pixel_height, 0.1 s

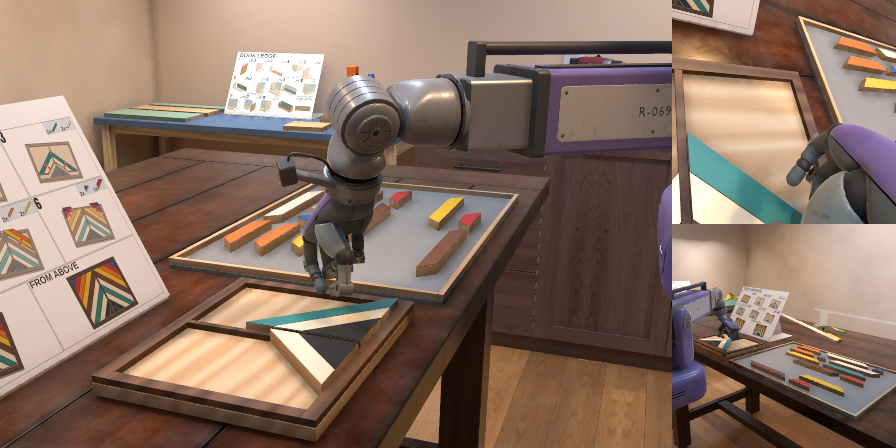R -3 341 902, 10 96 -25, -35 27 90, 14, tips 17 24 104, 18 72 105, 7 33 75, -8 29 68, -17 31 60. Base. Camera 392, 0 27 96, 100 -1 0

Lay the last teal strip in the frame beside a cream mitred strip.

R332284056500514501508t499495501i499504500m499503509r499502509l500501505 B500500500
